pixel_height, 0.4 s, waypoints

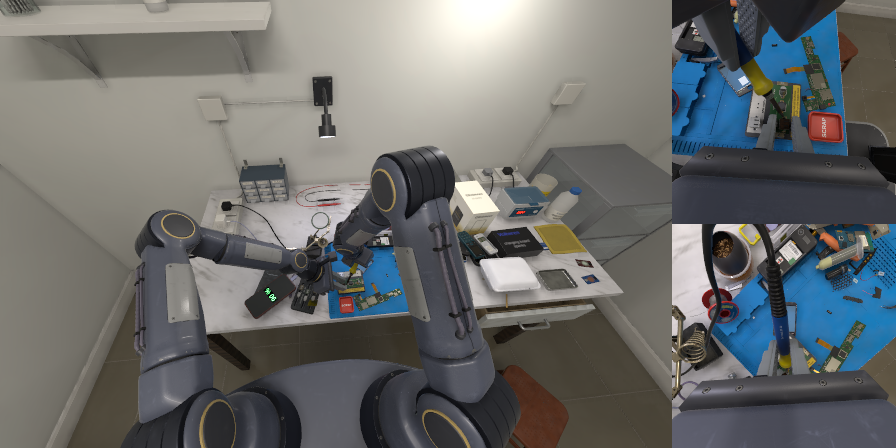R 72 728 454, 19 94 29, 83 1 -56, 16. L 21 794 398, 65 76 7, 11 0 -99, 21. Base. Head -6 50. Camera 828, 0 77 64, 100 0 0

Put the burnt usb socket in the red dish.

R356258100500500500484 L341283034500500500489 B500500500 E499499
